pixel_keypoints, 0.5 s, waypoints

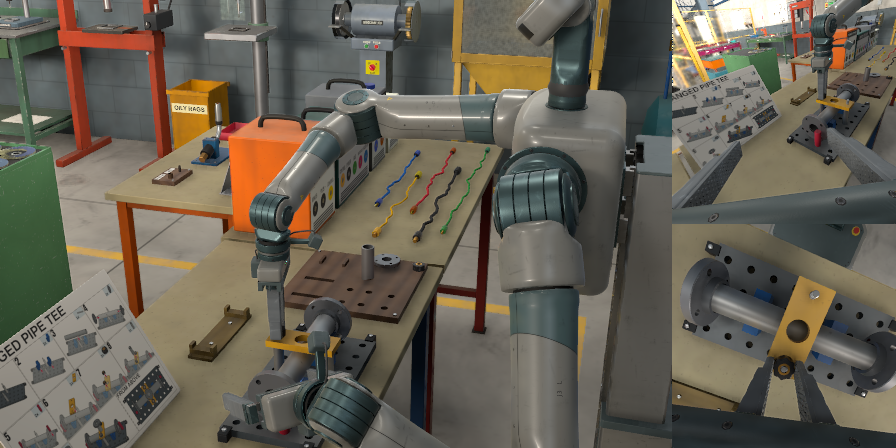R -121 216 1748, 2 92 38, -9 38 -92, 31. L -97 251 1285, -41 7 91, 89 -19 42, 128. Base. Camera 986, -1 -92 -38

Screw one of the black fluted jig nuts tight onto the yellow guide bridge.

R438576501451652490430656511 L465760500479726500390765500 B500500500
